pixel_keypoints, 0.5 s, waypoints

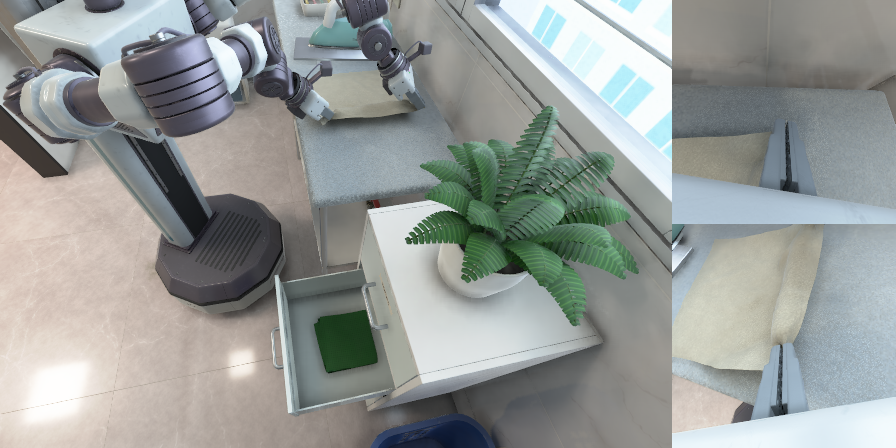R -14 -283 810, 52 8 85, 61 67 -43, 2. L 235 -315 840, 66 45 60, -6 83 -56, 2. Camera 962, 2 -56 -83

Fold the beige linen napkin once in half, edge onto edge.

R469298337498323359502328363 L576258359605315365605310361
